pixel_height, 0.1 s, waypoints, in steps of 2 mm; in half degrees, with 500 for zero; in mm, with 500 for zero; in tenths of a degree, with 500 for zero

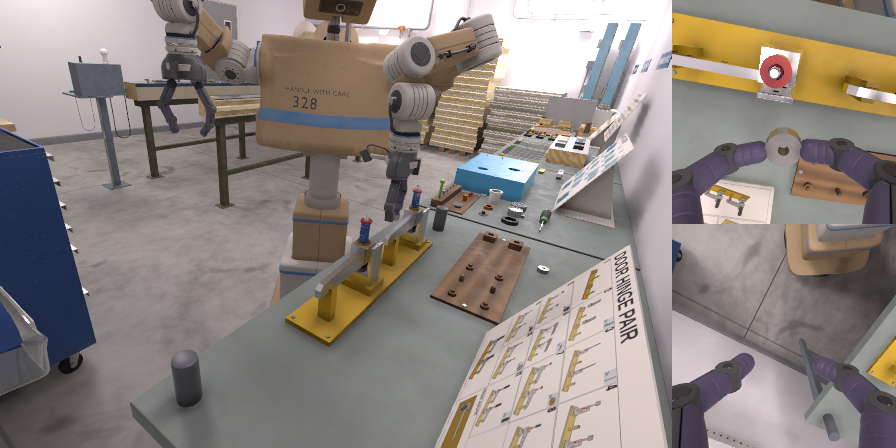R -310 164 799, 0 100 0, 99 0 -14, 50, tips 0 -33 146, 0 33 147. L 145 298 691, 0 100 -1, 38 0 93, 23, tips 0 20 129, 0 -20 130. Base. Camera 1311, 3 42 91, 100 -8 0

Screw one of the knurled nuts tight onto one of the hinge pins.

R188127573500500500499t500499499i500500500 L377204517500463501486t500496498i500507497 B500500500
